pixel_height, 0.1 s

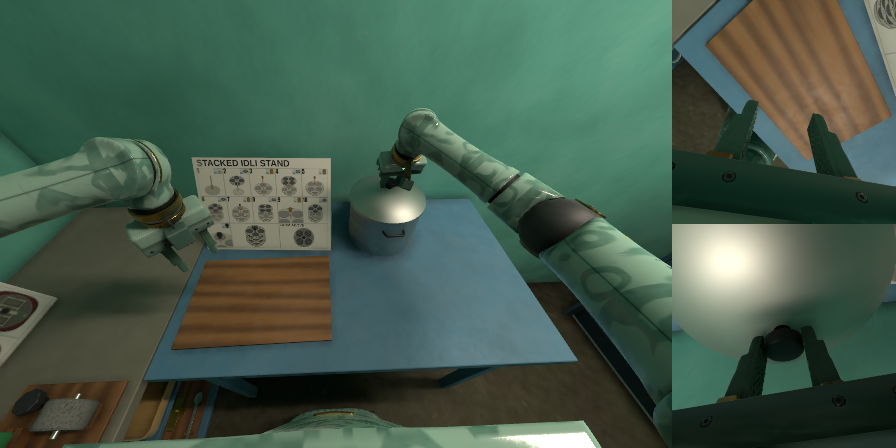R 160 400 539, -6 92 39, -99 0 -15, 35. L -282 380 263, 0 100 1, 72 0 69, 50. Base. Head -2 47. Camera 624, 0 73 68, 100 0 0

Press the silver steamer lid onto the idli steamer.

R389181225500500500490 L197255244 B500500500
